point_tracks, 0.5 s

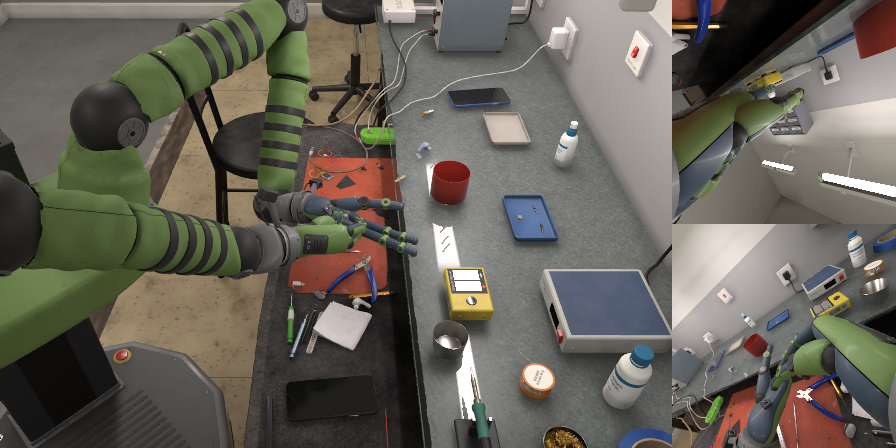R 11 -13 1075, 26 -29 92, 95 23 -19, 3, tips 17 28 146, 15 59 144, 6 34 82. L 68 -69 1053, 54 -47 -70, -64 -76 2, 55, tips 79 -102 100, 37 -166 107, 6 -179 113. Camera 895, 0 -73 -68
0: (322.8, 236.7, 0.965)
1: (335.0, 214.4, 1.077)
2: (347.1, 217.2, 1.073)
3: (0.017, 0.028, 0.146)
4: (0.015, 0.059, 0.144)
5: (0.006, 0.034, 0.082)
10: (337.2, 216.2, 1.137)
11: (359.9, 167.9, 1.054)
12: (387.0, 200.1, 1.052)
13: (0.079, -0.102, 0.100)
14: (0.037, -0.166, 0.107)
15: (0.006, -0.179, 0.113)

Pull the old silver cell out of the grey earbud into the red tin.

0: (322.8, 236.7, 0.965)
1: (335.1, 214.4, 1.077)
2: (347.0, 217.2, 1.073)
3: (0.015, 0.022, 0.145)
5: (0.006, 0.034, 0.083)
10: (337.1, 217.0, 1.137)
11: (360.3, 167.3, 1.057)
12: (387.3, 199.2, 1.053)
14: (0.037, -0.165, 0.107)
